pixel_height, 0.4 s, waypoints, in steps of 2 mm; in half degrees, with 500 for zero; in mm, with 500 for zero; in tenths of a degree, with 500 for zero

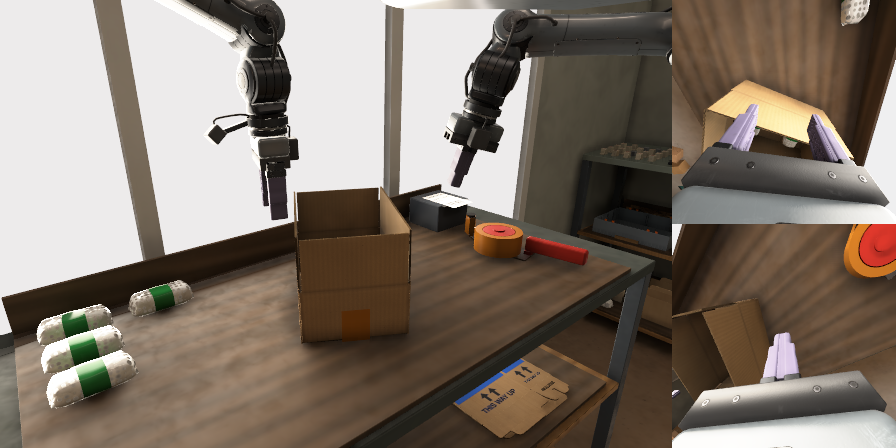R 233 238 874, -27 96 8, 96 26 9, 0. L -113 240 742, 1 100 0, -30 0 95, 70. Base. Camera 1325, -1 35 94, 100 3 0

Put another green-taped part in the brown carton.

R454178544 L206231514499479501500 B500500500
